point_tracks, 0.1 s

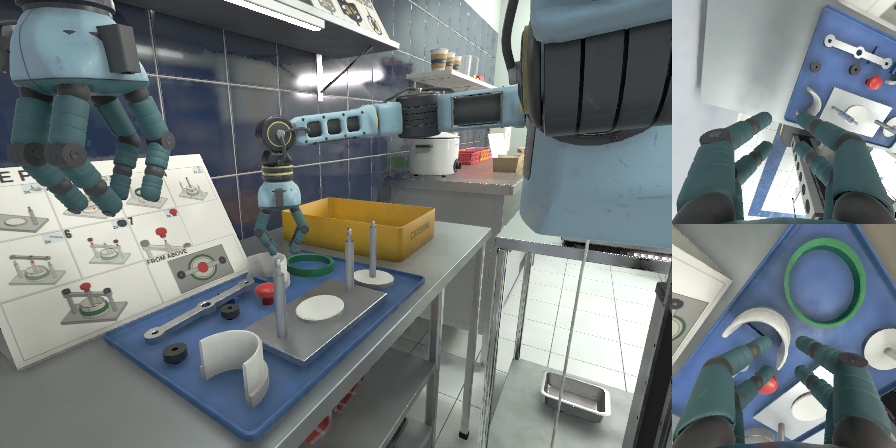R -109 44 721, 3 97 25, 99 -7 15, 24, tips 19 -20 131, 19 20 131, -19 20 131, -19 -19 131. L -192 -29 304, 3 94 33, 29 -32 90, 24, tips 19 20 131, 19 -20 131, -19 -20 131, -19 20 131. Base. Camera 310, -2 -97 -25
0: (277.8, 186.1, 0.691)
1: (270.9, 245.1, 0.718)
2: (292.5, 243.5, 0.724)
3: (0.019, -0.020, 0.131)
4: (0.019, 0.020, 0.131)
5: (-0.019, 0.020, 0.131)
6: (-0.019, -0.019, 0.131)
10: (74.3, 34.3, 0.265)
11: (133.2, 184.1, 0.324)
12: (88.7, 196.2, 0.284)
13: (0.019, 0.020, 0.131)
14: (0.019, -0.020, 0.131)
15: (-0.019, -0.020, 0.131)
16: (-0.019, 0.020, 0.131)
base: (0.000, 0.000, 0.000)

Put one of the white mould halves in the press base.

0: (277.7, 186.1, 0.691)
1: (270.9, 245.1, 0.718)
2: (292.5, 243.5, 0.724)
6: (-0.019, -0.020, 0.131)
10: (27.8, 31.5, 0.221)
11: (112.5, 197.5, 0.292)
12: (73.1, 219.8, 0.251)
13: (0.019, 0.021, 0.131)
14: (0.019, -0.020, 0.132)
15: (-0.019, -0.020, 0.132)
16: (-0.019, 0.020, 0.132)
